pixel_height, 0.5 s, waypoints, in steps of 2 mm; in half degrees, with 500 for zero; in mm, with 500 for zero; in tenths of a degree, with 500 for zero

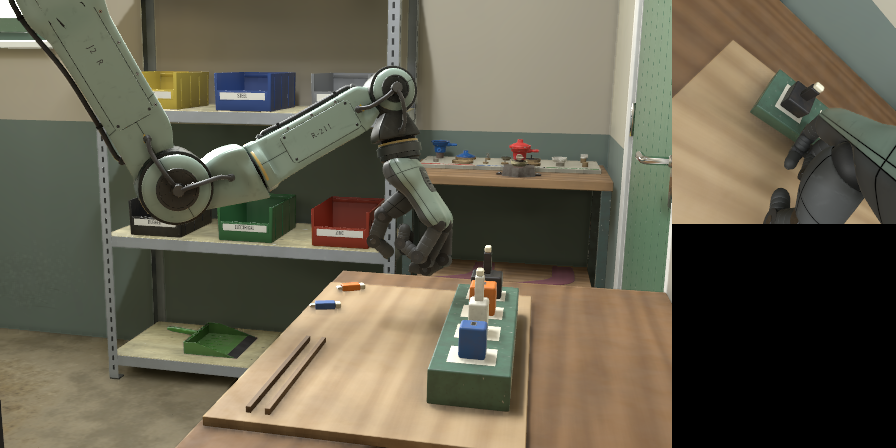R 95 305 1191, -41 91 4, 85 40 -35, 15, tips 22 32 128, 23 80 131, 8 52 89, -14 49 80. Base. Camera 1201, 0 20 98, 100 -1 0

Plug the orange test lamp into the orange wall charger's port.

R384265443518437520501i500500500m500501499r500499499 B500500500
